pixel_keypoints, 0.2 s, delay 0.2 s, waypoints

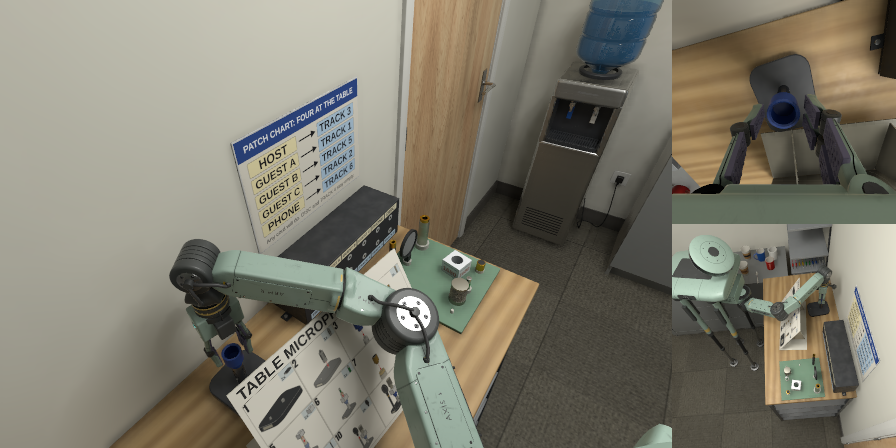R -217 259 797, 6 77 64, 78 -44 45, 50. Base. Camera 828, -6 -77 -64

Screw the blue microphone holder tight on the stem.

R380632499383699502405673497 B500500500
